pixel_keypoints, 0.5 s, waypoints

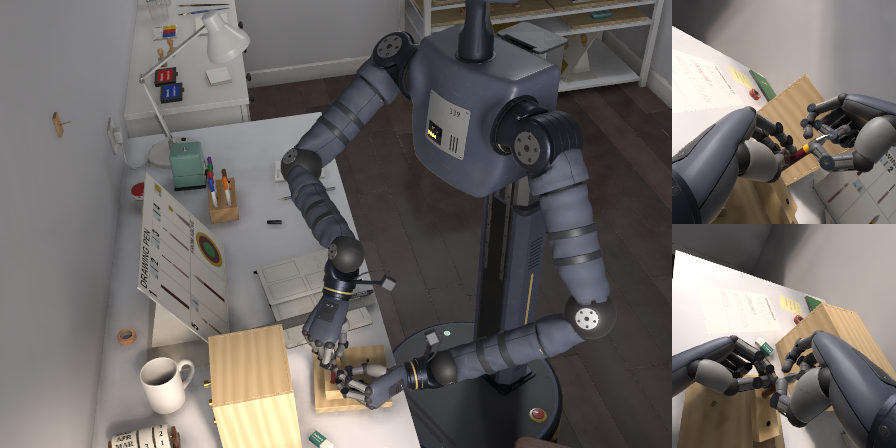R -3 278 1501, 7 82 57, -48 53 -70, 3, tips 20 34 106, 20 59 107, 7 45 63, -10 43 56, -22 41 51. L 7 304 1517, -91 -21 36, 41 -59 70, 0, tips 15 -49 119, 25 -50 123, 4 -46 120, -10 -42 56, -21 -38 54. Base. Camera 1268, -6 -78 -62

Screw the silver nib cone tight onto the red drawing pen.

R493637500499695502496711498t500500500i500500500m500500500r500500500l500500500 L557745500t503483491i496509495m501507495r500500500l500500500 B500500500
